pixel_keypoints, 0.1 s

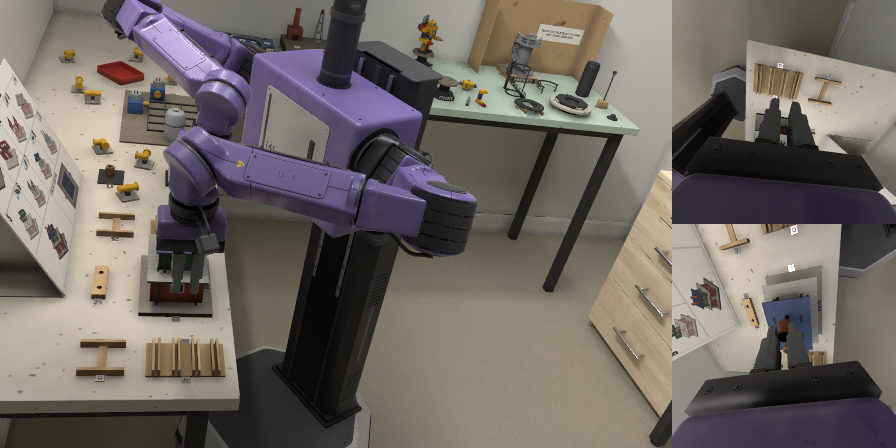R -266 -41 1268, -39 80 46, 90 22 37, 14. L -227 87 1073, -19 83 53, -96 -5 -27, 15. Base. Camera 863, 19 -83 -53

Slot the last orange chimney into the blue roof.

R370385504344468506356471502 L357486500 B500500500
